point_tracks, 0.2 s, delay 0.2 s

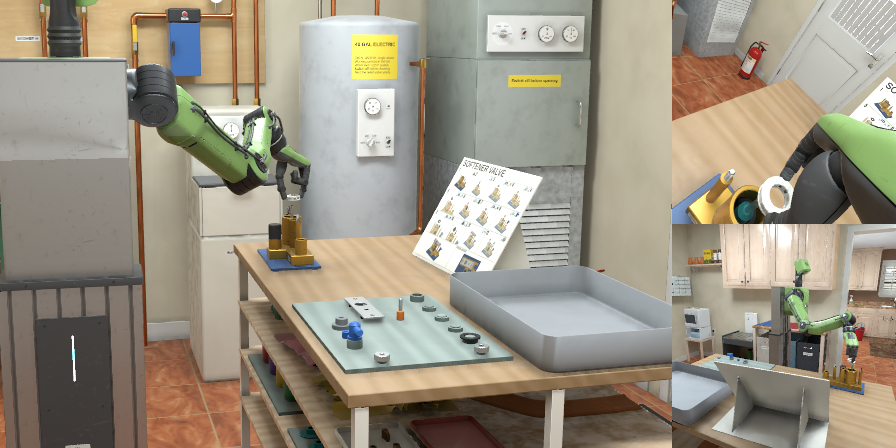R -114 -81 2653, 0 98 18, 86 -9 50, 22, tips 14 20 124, 15 70 125, 6 44 66, -10 41 59. Base. Camera 1401, 0 -98 -18
0: (291.9, 147.8, 2.631)
1: (285.3, 193.2, 2.642)
2: (299.2, 192.0, 2.663)
3: (0.014, 0.020, 0.124)
4: (0.015, 0.070, 0.125)
5: (0.006, 0.044, 0.066)
6: (-0.010, 0.041, 0.059)
base: (0.000, 0.000, 0.000)

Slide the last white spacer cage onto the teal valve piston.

0: (291.4, 159.7, 2.641)
1: (287.4, 204.7, 2.654)
2: (296.2, 203.8, 2.669)
3: (0.016, 0.027, 0.123)
4: (0.016, 0.064, 0.124)
